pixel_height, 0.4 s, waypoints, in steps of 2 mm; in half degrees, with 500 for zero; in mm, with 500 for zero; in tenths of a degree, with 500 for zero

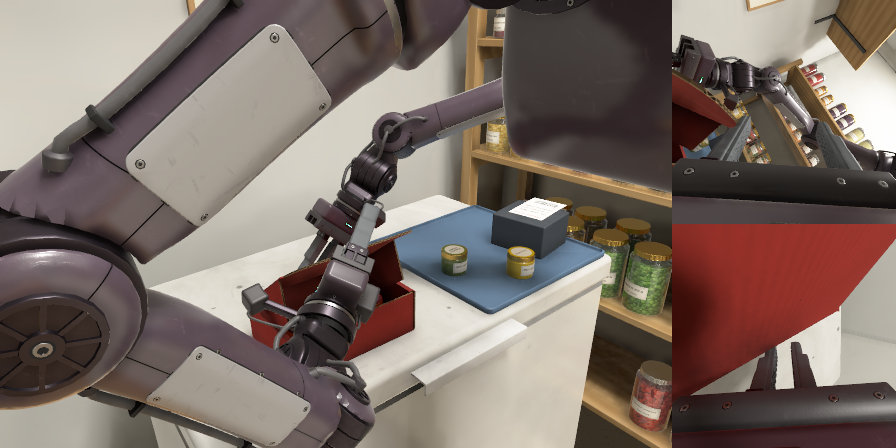R -72 429 791, -59 75 -30, -66 -67 -35, 15. L 16 273 595, 32 -37 87, 29 -84 -46, 75. Base. Camera 1363, -2 40 92, 100 6 0

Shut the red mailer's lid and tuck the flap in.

R309272466499499500501 L362248536509500506501 B500500500
